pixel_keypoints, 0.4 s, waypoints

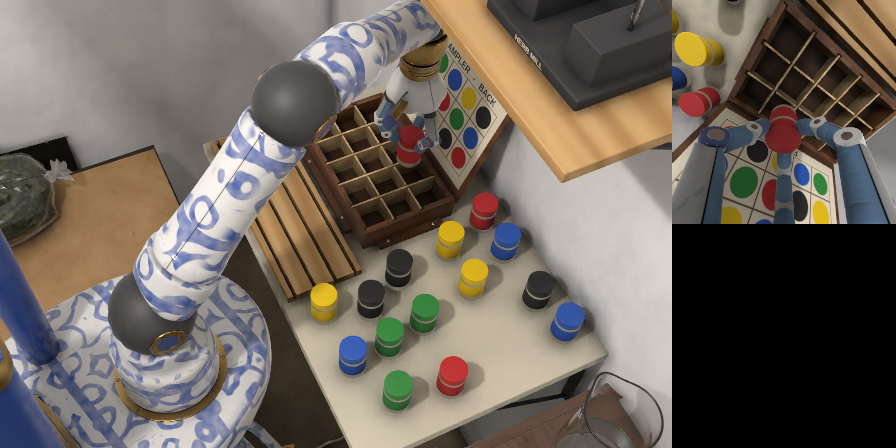R 121 -144 1404, -1 58 82, -51 -71 49, 34, tips 0 -26 146, 21 12 146, -22 13 147. Base. Camera 2054, 1 -57 -82

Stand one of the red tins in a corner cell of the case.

R547213550551303550537284543t500515493i481490490m521487489 B500500500
